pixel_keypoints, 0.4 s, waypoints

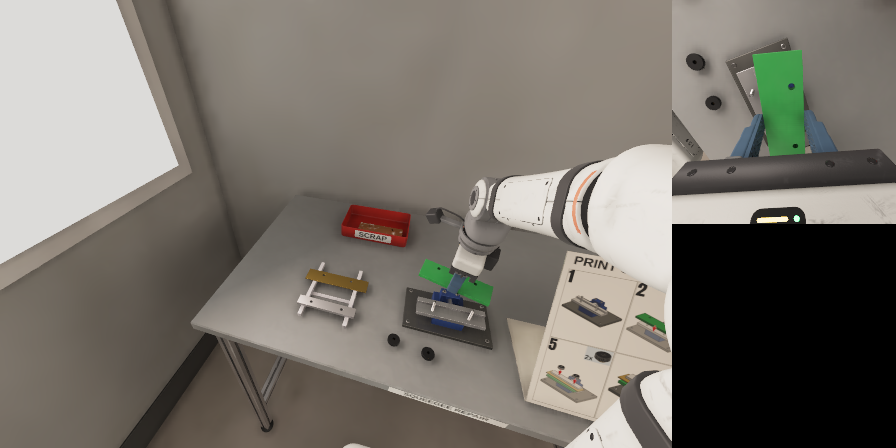R 265 118 589, 3 69 72, 52 -63 58, 48. Camera 590, 0 -80 -60

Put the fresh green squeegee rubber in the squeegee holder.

R638557501621634469619600483
